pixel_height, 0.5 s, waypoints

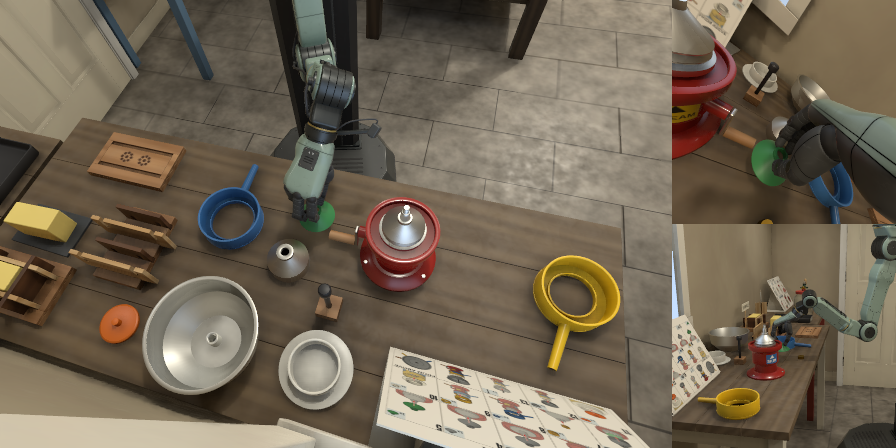R -93 755 440, -7 100 -5, -44 -7 -89, 19, tips 19 38 148, 31 76 150, 7 76 149, -14 51 68. Base. Camera 847, -6 88 46, 100 6 0

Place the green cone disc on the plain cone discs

R316195203500484500485t501511497i500495498m500495498r500500500
